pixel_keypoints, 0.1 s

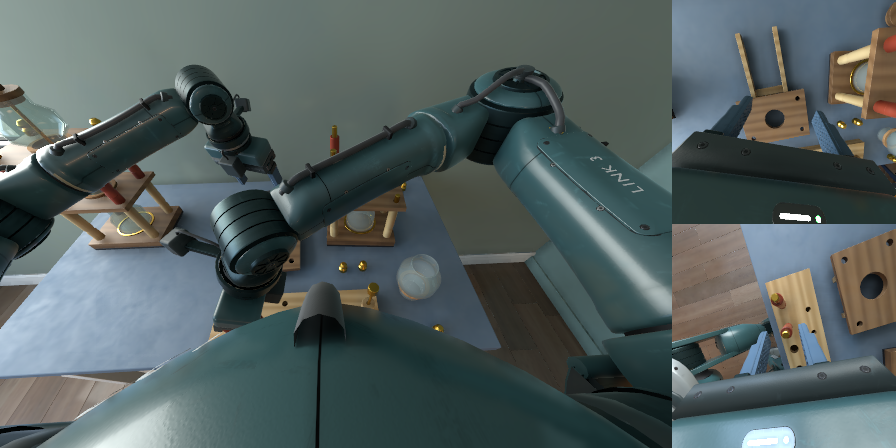R -145 132 355, -34 60 73, 1 -77 64, 40. L -172 -95 510, 8 43 90, 96 22 -19, 84. Base. Head -3 50. Camera 533, 0 -64 -77

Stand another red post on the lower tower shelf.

R415579521405655516414599515
